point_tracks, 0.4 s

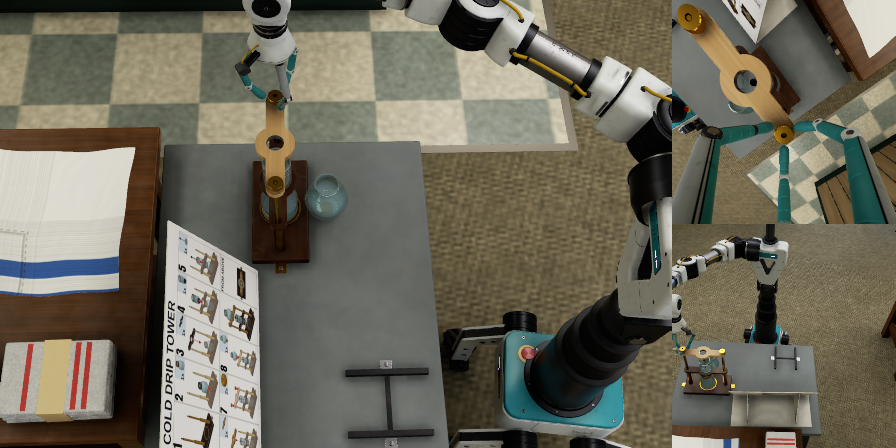R -118 -250 1562, -3 44 90, -42 -82 39, 36, tips 0 -24 199, 21 12 199, -21 13 199. Camera 1614, 3 -44 -90
0: (271.5, 55.5, 1.455)
1: (279.9, 105.3, 1.551)
2: (268.6, 83.4, 1.573)
3: (0.000, -0.024, 0.199)
4: (0.021, 0.012, 0.199)
5: (-0.021, 0.013, 0.199)

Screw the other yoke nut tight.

0: (271.4, 56.1, 1.456)
1: (284.0, 97.3, 1.561)
2: (264.6, 92.3, 1.565)
3: (0.000, -0.015, 0.199)
4: (0.012, 0.007, 0.199)
5: (-0.014, 0.008, 0.199)
